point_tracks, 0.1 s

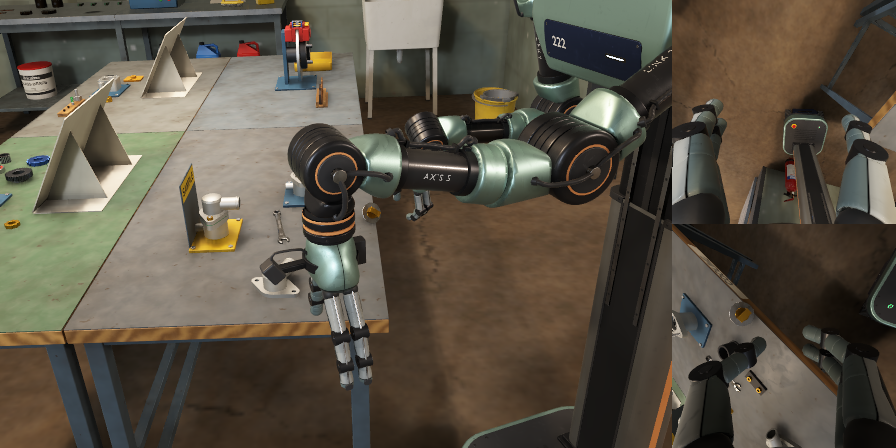R 160 -46 1452, -8 56 82, 62 67 -40, 40, tips 0 -29 145, 12 29 147, -12 29 147. L -2 141 785, 4 89 46, -33 -42 84, 126, tips 0 75 145, 12 -74 147, -12 -74 147. Base. Camera 745, -4 -89 -46
0: (414.2, 170.1, 1.354)
1: (396.0, 194.4, 1.464)
2: (413.4, 211.6, 1.440)
3: (0.000, -0.029, 0.145)
4: (0.012, 0.029, 0.147)
5: (-0.012, 0.029, 0.147)
10: (329.4, 252.9, 0.730)
11: (315.7, 305.0, 0.847)
12: (354.9, 372.7, 0.724)
13: (0.000, 0.075, 0.145)
14: (0.012, -0.074, 0.147)
15: (-0.012, -0.074, 0.147)
base: (0.000, 0.000, 0.000)

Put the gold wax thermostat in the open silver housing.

0: (415.1, 175.6, 1.359)
1: (392.4, 194.1, 1.472)
2: (411.8, 211.8, 1.457)
3: (0.000, -0.030, 0.145)
10: (329.1, 252.9, 0.730)
11: (315.5, 305.1, 0.847)
12: (354.7, 372.6, 0.724)
